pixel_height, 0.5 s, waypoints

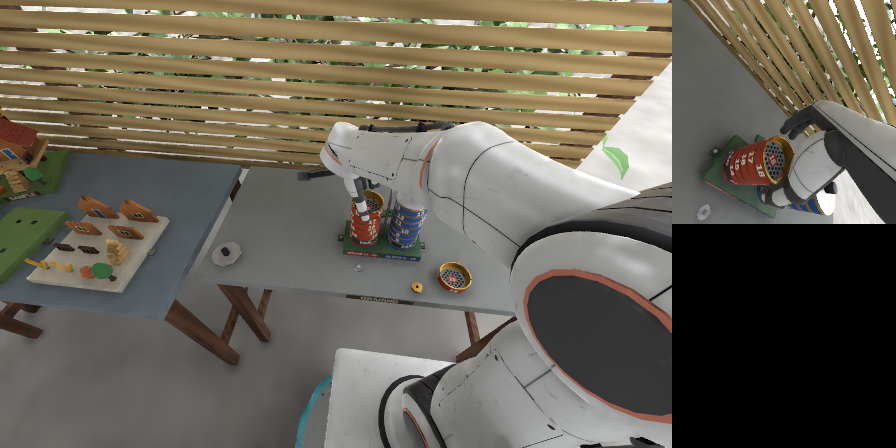R 88 537 532, 27 96 -3, 12 0 99, 107, tips 22 2 177, 34 130 178, 9 131 178, -14 60 85, -32 58 77. Base. Camera 736, 0 77 63, 100 0 0

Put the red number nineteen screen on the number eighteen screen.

R392183261500519500501t500500500i500501500m500501500r500497507l502497507 B500500500
